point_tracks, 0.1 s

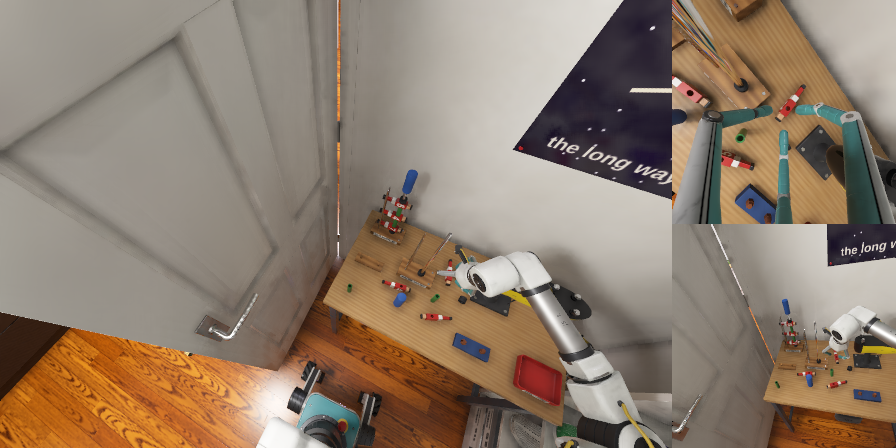R 400 172 922, 10 16 98, 99 7 -12, 41, tips 0 -27 199, 23 14 199, -23 13 199. Base. Camera 986, -1 -51 -86
0: (465.5, 274.2, 0.804)
1: (443.3, 272.5, 0.926)
2: (461.9, 274.2, 0.919)
3: (0.000, -0.027, 0.199)
4: (0.023, 0.014, 0.199)
5: (-0.023, 0.013, 0.199)
base: (0.000, 0.000, 0.000)

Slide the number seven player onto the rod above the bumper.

0: (464.0, 269.3, 0.839)
1: (444.2, 268.6, 0.961)
2: (462.1, 272.4, 0.950)
4: (0.023, 0.013, 0.200)
5: (-0.023, 0.013, 0.200)
